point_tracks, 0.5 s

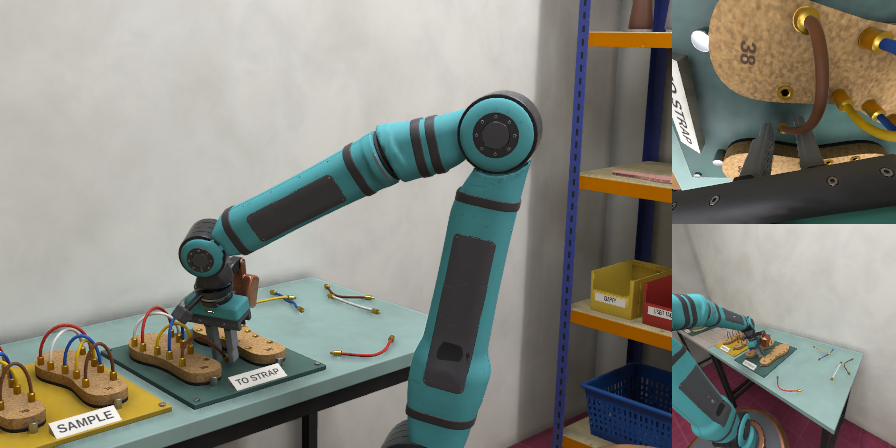R -207 241 1696, 9 89 45, -91 -11 40, 24. Camera 627, 1 -98 -21
0: (214.6, 297.1, 1.642)
1: (234.4, 354.0, 1.687)
2: (213.9, 350.0, 1.705)

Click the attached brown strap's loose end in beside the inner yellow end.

0: (215.2, 295.0, 1.643)
1: (228.8, 351.4, 1.691)
2: (219.4, 349.6, 1.699)
